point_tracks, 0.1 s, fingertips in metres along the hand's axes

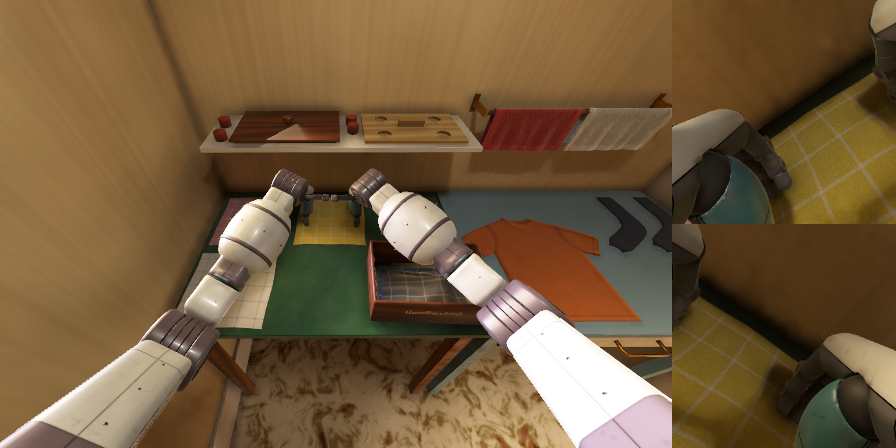R 73 -29 954, 0 69 72, 0 -72 69, 43, tips 21 26 154, 30 89 155, 6 90 155. L -107 -32 957, -1 69 72, 0 72 -69, 44, tips 21 -26 153, 30 -90 154, 6 -90 155. Base. Head 0 46. Camera 683, 0 -70 -72
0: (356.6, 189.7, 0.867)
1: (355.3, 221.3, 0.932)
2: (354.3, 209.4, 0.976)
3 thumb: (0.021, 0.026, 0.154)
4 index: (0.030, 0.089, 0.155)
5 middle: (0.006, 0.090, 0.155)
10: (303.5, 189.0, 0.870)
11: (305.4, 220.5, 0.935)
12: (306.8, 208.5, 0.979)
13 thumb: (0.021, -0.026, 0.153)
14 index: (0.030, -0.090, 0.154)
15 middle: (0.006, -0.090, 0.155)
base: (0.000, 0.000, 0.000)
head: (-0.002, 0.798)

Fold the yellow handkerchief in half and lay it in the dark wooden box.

0: (356.7, 190.2, 0.870)
1: (355.3, 220.7, 0.938)
2: (354.5, 210.5, 0.975)
3 thumb: (0.021, 0.032, 0.154)
4 index: (0.030, 0.084, 0.155)
5 middle: (0.006, 0.085, 0.155)
10: (303.6, 189.2, 0.872)
11: (305.6, 219.9, 0.940)
12: (306.8, 209.3, 0.979)
13 thumb: (0.021, -0.031, 0.153)
14 index: (0.030, -0.086, 0.154)
15 middle: (0.006, -0.085, 0.155)
